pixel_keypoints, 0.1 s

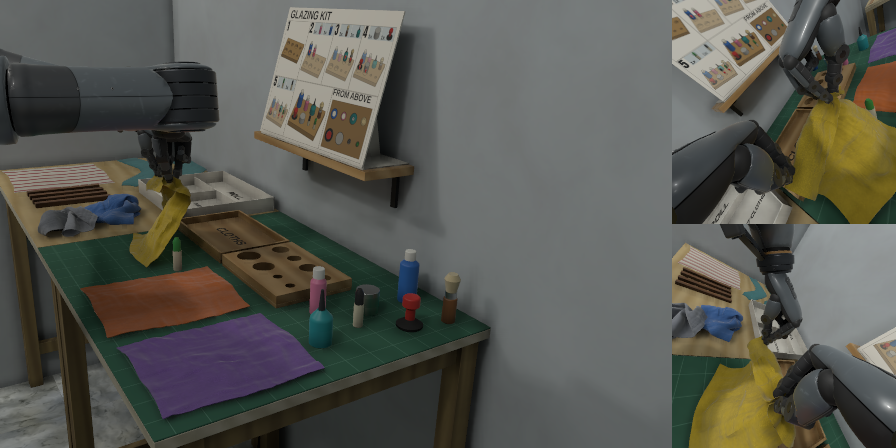R -361 -107 1355, -4 93 36, 12 -35 93, 0, tips 15 38 123, 24 52 125, 6 49 124, -14 43 57. L -421 -127 1481, 0 95 32, -100 0 -2, 0, tips 16 -45 123, 24 -51 125, 6 -46 123, -14 -43 56. Base. Camera 531, 5 -95 -32

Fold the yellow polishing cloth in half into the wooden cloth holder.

R334328495336412495339408495t507537481i498478489m500481488r500500500 L318330494319406494327406494t508462478i498523489m500517489r500501500
